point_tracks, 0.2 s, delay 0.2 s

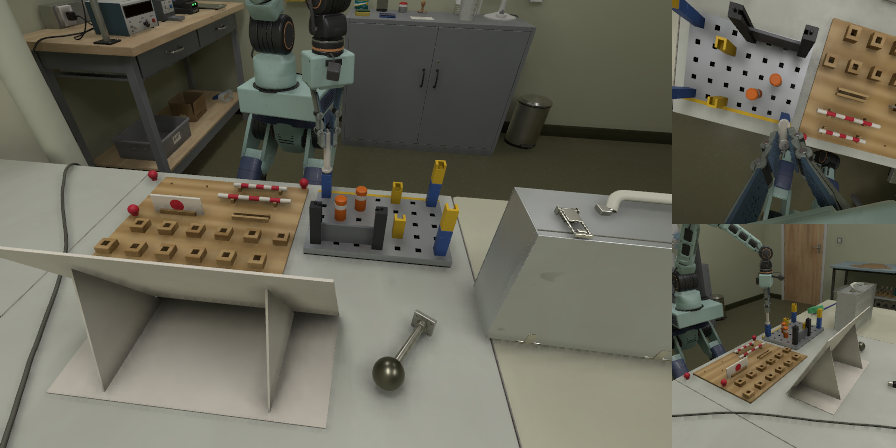R -20 -202 804, -2 78 63, -91 24 -33, 14. Base. Camera 533, 3 -78 -63
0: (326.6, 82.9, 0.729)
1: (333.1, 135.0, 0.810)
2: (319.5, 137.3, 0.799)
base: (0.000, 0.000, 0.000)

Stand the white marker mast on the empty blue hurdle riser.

0: (326.6, 87.6, 0.735)
1: (331.6, 139.1, 0.815)
2: (320.9, 140.9, 0.806)
